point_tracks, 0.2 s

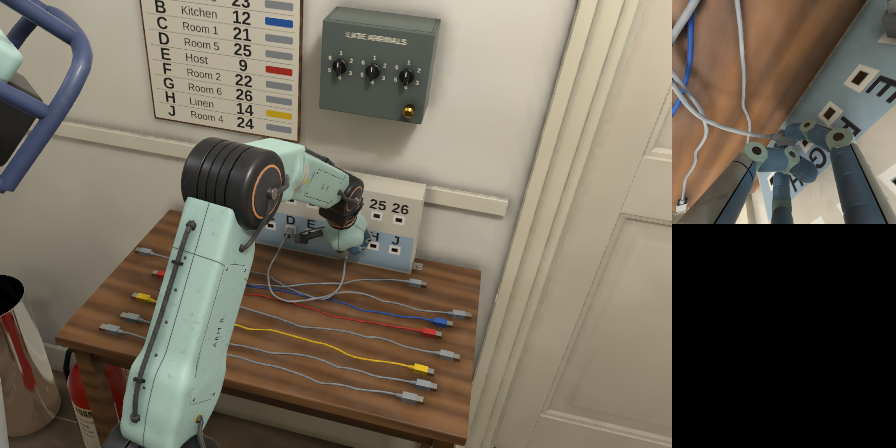R 26 59 1285, 9 48 87, 23 -86 45, 18, tips 0 25 110, 13 3 142, -13 3 143. Base. Camera 843, 6 -82 -57
0: (342.3, 223.6, 1.181)
1: (344.9, 258.0, 1.277)
2: (348.8, 242.3, 1.294)
3: (0.000, 0.025, 0.110)
4: (0.013, 0.003, 0.142)
5: (-0.013, 0.003, 0.143)
base: (0.000, 0.000, 0.000)

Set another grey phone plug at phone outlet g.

0: (342.7, 223.7, 1.182)
1: (346.0, 254.7, 1.282)
2: (348.5, 245.1, 1.292)
3: (0.000, 0.025, 0.111)
4: (0.000, 0.002, 0.135)
5: (0.001, 0.000, 0.136)
